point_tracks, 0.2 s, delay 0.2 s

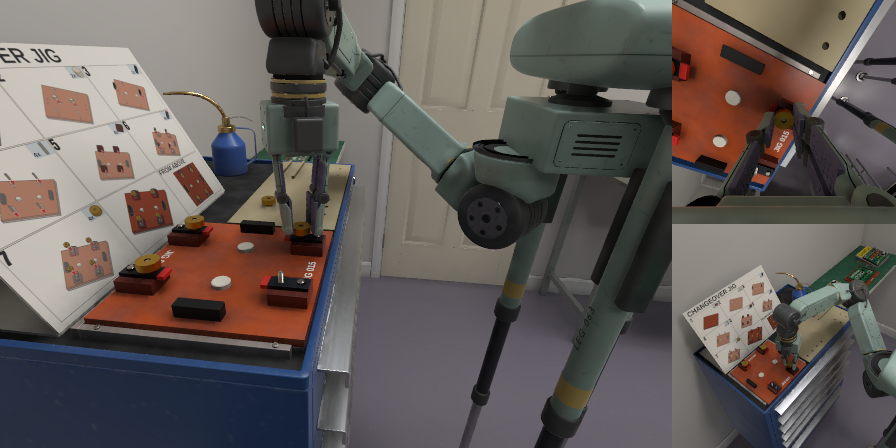R -47 -8 470, -3 90 43, 94 -12 31, 23. Base. Camera 260, 3 -90 -43
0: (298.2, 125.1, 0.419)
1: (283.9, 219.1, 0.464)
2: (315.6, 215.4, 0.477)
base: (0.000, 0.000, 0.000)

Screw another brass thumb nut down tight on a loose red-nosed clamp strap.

0: (297.8, 124.4, 0.419)
1: (277.8, 219.2, 0.461)
2: (320.5, 214.0, 0.480)
